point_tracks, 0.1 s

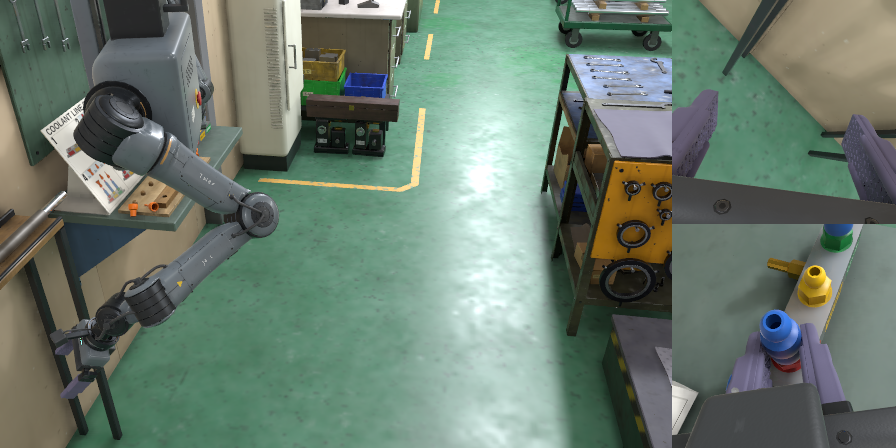R -517 -330 2253, -27 14 95, 94 -20 29, 26. L -565 309 1341, -66 63 40, -36 -74 58, 94. Base. Camera 1791, -1 -85 -53
0: (190.4, 119.4, 2.139)
1: (182.0, 130.4, 2.246)
2: (195.1, 128.4, 2.260)
10: (95.2, 338.2, 1.293)
11: (63.0, 347.3, 1.374)
12: (69.1, 394.5, 1.308)
base: (0.000, 0.000, 0.000)

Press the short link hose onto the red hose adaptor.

0: (190.3, 122.0, 2.141)
1: (186.1, 133.2, 2.253)
2: (191.9, 132.4, 2.258)
10: (95.0, 338.5, 1.291)
11: (62.7, 347.7, 1.372)
12: (68.8, 394.9, 1.306)
